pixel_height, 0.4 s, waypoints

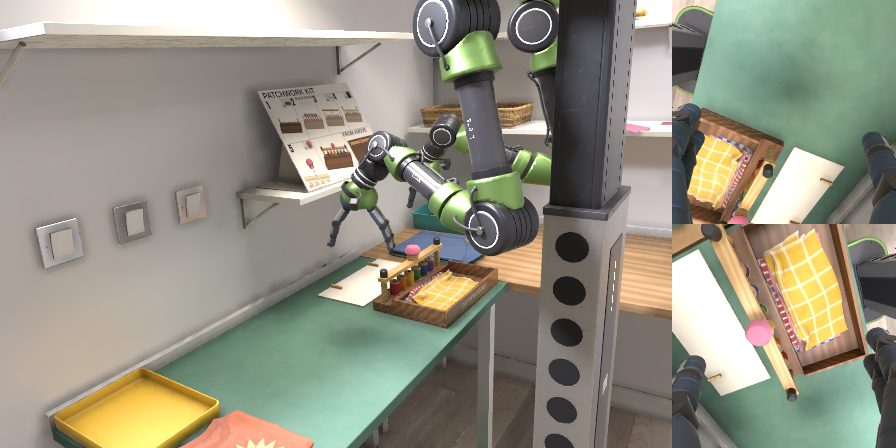R 243 401 1514, 0 100 -1, 60 -1 -80, 126, tips 0 -75 146, 12 74 147, -12 74 146. L 36 407 1242, -1 100 0, -96 -1 27, 126, tips 0 75 145, 12 -74 147, -12 -74 147. Base. Camera 670, -2 28 96, 100 6 0

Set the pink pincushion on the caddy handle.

done
